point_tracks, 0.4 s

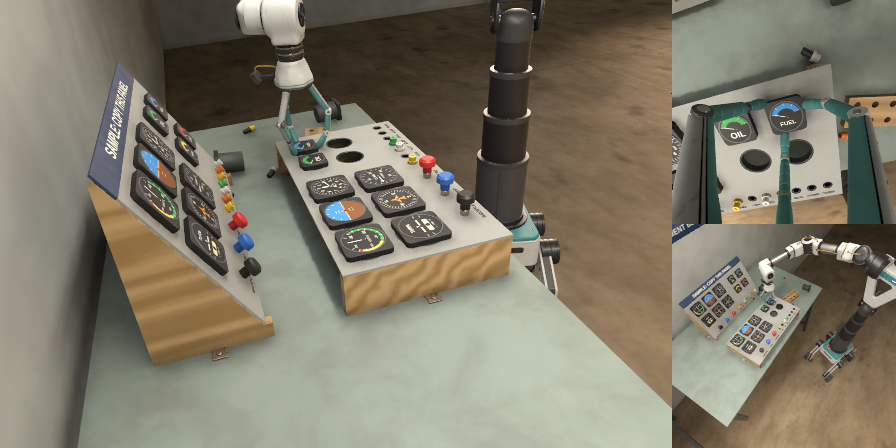R -78 -185 1243, 9 84 54, 48 -51 72, 60, tips 0 -36 197, 30 20 199, -31 20 199. Base. Camera 1392, -8 -85 -53
0: (295.0, 94.9, 1.178)
1: (292.6, 151.4, 1.214)
2: (310.3, 137.6, 1.271)
3: (0.000, -0.036, 0.197)
4: (0.030, 0.020, 0.199)
5: (-0.031, 0.020, 0.199)
base: (0.000, 0.000, 0.000)

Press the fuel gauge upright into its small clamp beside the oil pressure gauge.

0: (293.9, 91.5, 1.174)
1: (293.7, 146.8, 1.216)
2: (307.8, 135.7, 1.262)
3: (0.000, 0.007, 0.184)
4: (-0.021, -0.013, 0.175)
5: (0.022, -0.012, 0.175)
